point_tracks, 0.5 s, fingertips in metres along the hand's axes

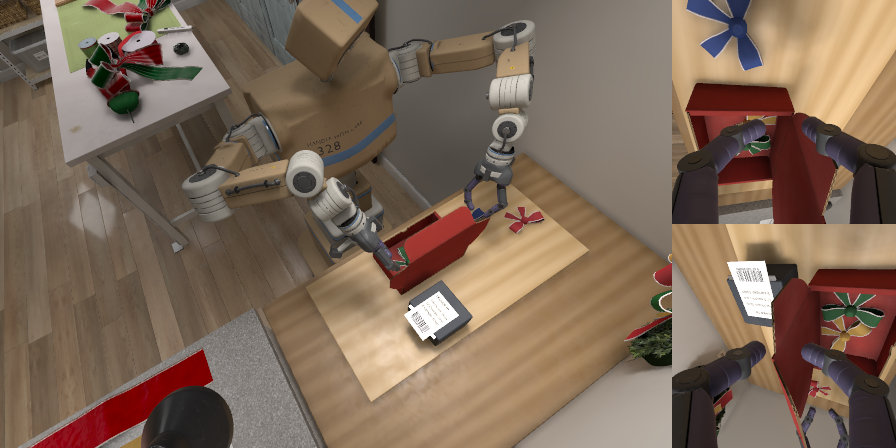R 130 85 775, 61 56 56, -24 -54 81, 30, tips 0 -24 146, 0 23 147. L 392 -39 895, -3 79 61, 66 47 -59, 30, tips 0 23 146, 0 -23 146. Base. Camera 1827, -12 -51 -85
0: (361.6, 231.0, 0.707)
1: (394.3, 265.8, 0.754)
2: (386.4, 252.5, 0.795)
3 thumb: (0.000, -0.024, 0.146)
4 index: (0.000, 0.023, 0.147)
10: (493.0, 169.3, 0.822)
11: (487.3, 212.8, 0.880)
12: (470.6, 204.6, 0.910)
13 thumb: (0.000, 0.023, 0.146)
14 index: (0.000, -0.023, 0.146)
base: (0.000, 0.000, 0.000)

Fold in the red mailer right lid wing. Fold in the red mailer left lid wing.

0: (357.4, 262.3, 0.709)
1: (384.5, 290.8, 0.777)
2: (378.7, 273.0, 0.809)
10: (511.3, 170.4, 0.783)
11: (503.4, 216.1, 0.841)
12: (484.5, 207.9, 0.867)
13 thumb: (0.000, 0.024, 0.146)
14 index: (0.000, -0.024, 0.147)
